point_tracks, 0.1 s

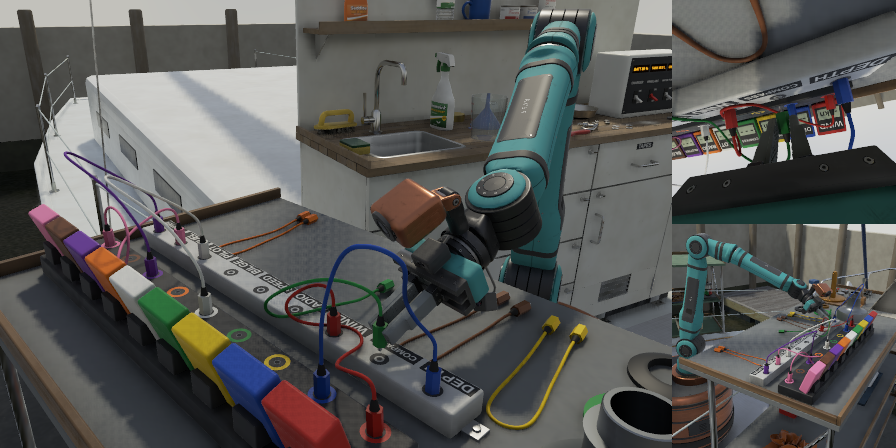R 60 123 662, -72 63 -30, 58 30 -76, 16. Camera 436, 0 -93 -37
0: (451.1, 260.5, 0.697)
1: (375.6, 319.5, 0.676)
2: (395.5, 333.0, 0.648)

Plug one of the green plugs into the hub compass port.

0: (450.6, 262.1, 0.699)
1: (379.5, 324.0, 0.671)
2: (390.6, 331.6, 0.655)
